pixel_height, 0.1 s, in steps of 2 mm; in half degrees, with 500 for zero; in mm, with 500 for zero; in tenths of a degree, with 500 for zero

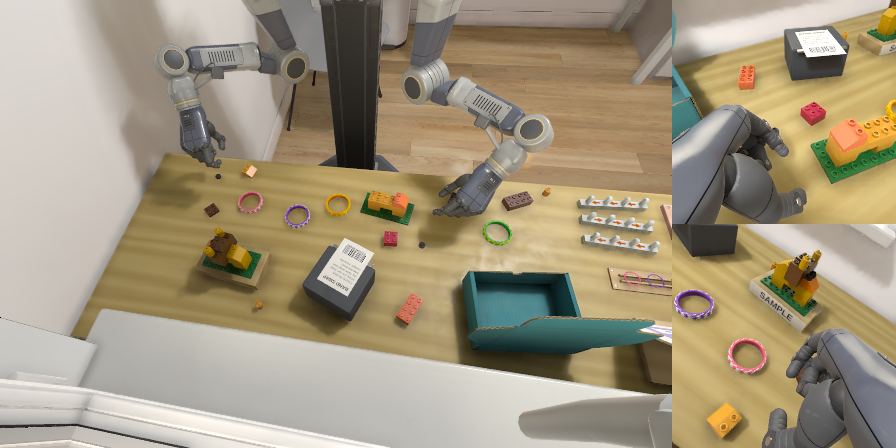R -342 660 588, 24 97 0, 0 1 -100, 21, tips 16 21 107, 17 71 108, 7 44 75, -10 40 66, -22 39 60. L 202 701 450, -53 82 22, 39 1 92, 23, tips 16 -20 124, 15 -74 126, 6 -43 74, -10 -40 66, -21 -39 59. Base. Camera 1521, -6 87 50, 100 7 0

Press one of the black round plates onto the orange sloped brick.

R216162417498490515494t500504500i501494498m500500498r500500499l500500500 L440202410500500500499t500500500i500500500m500500500r500500500l500500500 B500500500
